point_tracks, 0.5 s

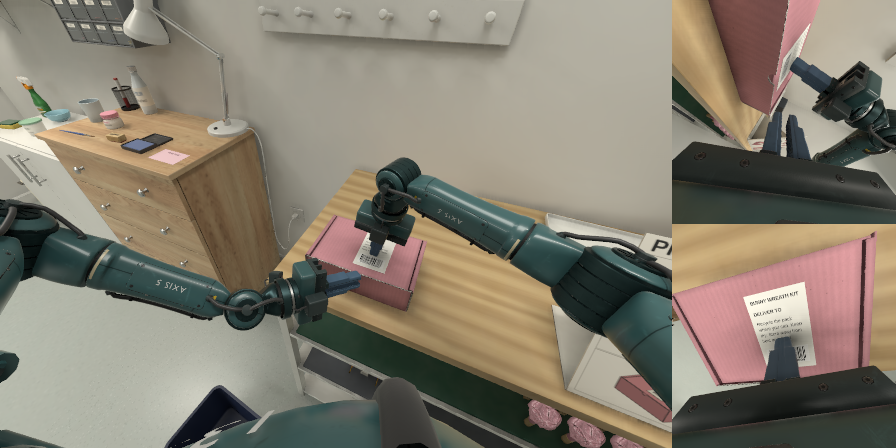R 91 60 618, -8 66 75, 91 36 -21, 0. L 34 111 528, 88 -12 45, 10 -89 -45, 8. Base. Head 12 41. Camera 1406, 0 -75 -66
0: (385.9, 213.2, 0.528)
1: (370.2, 247.1, 0.620)
2: (378.3, 250.4, 0.616)
10: (294.6, 293.9, 0.474)
11: (353.1, 273.4, 0.522)
12: (351.2, 284.7, 0.534)
base: (0.000, 0.000, 0.000)
head: (0.201, 0.720)

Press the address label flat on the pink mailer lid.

0: (382.0, 223.6, 0.518)
1: (366.6, 256.4, 0.610)
2: (374.8, 259.7, 0.606)
10: (294.5, 294.0, 0.473)
11: (353.1, 273.2, 0.521)
12: (351.2, 284.9, 0.534)
